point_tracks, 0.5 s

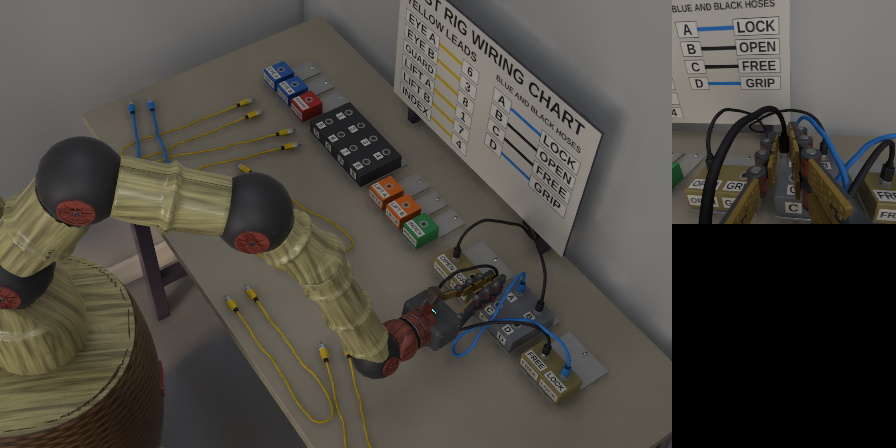R 280 107 1700, 77 -40 50, 63 59 -50, 13. Base. Camera 1502, 1 -63 -78
0: (441.9, 311.4, 1.641)
1: (482.8, 276.4, 1.709)
2: (495.6, 287.7, 1.692)
base: (0.000, 0.000, 0.000)

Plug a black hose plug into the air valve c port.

0: (448.2, 320.4, 1.652)
1: (491.5, 288.0, 1.716)
2: (499.2, 295.0, 1.706)
